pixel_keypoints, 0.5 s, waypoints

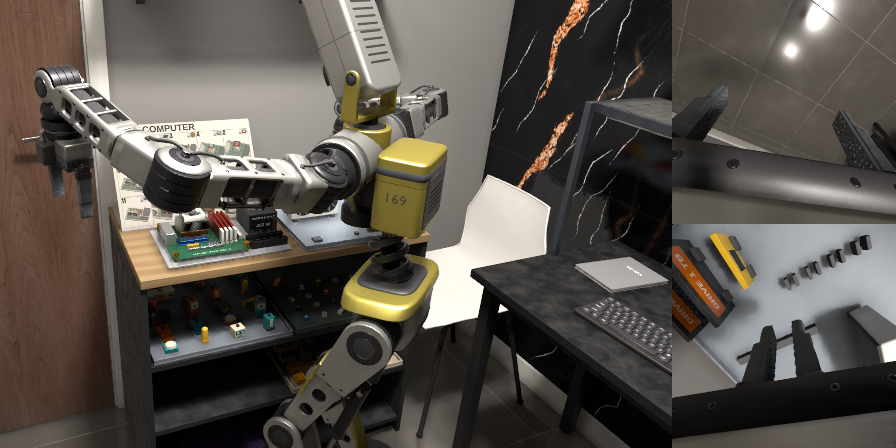R 15 -173 2036, -8 91 41, 23 42 -88, 18. L -477 -44 1137, -7 91 41, 69 35 -64, 110. Base. Camera 798, 7 -91 -41

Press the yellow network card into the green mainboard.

R523370531516419531523426530 L230367500 B500500500
